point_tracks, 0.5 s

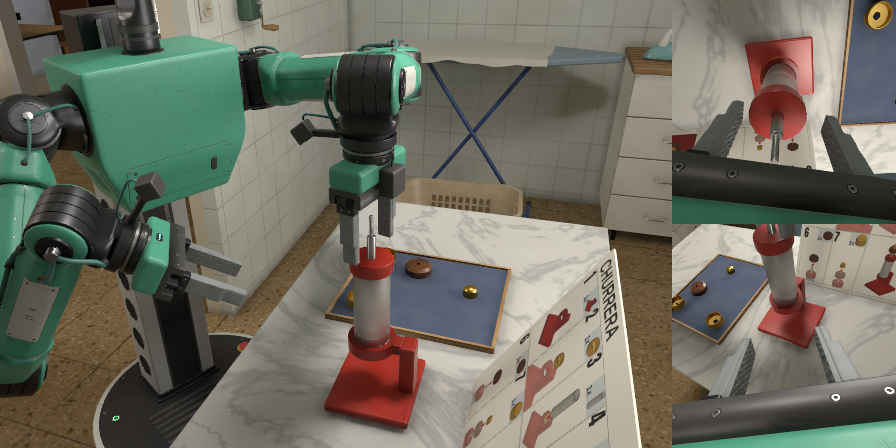R -133 73 728, 85 35 41, 23 44 -87, 59. L 45 22 759, 3 88 47, 57 -40 71, 76. Base. Camera 633, -3 -88 -47
0: (139.8, 249.1, 0.680)
1: (229.4, 264.1, 0.763)
2: (234.0, 296.8, 0.694)
10: (367.5, 155.4, 0.703)
11: (386.5, 225.1, 0.793)
12: (348.2, 255.2, 0.724)
base: (0.000, 0.000, 0.000)

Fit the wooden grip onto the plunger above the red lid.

0: (140.4, 248.5, 0.680)
1: (229.8, 263.7, 0.763)
2: (234.5, 296.2, 0.695)
10: (347.0, 139.6, 0.821)
11: (364.1, 202.5, 0.911)
12: (333.3, 226.7, 0.838)
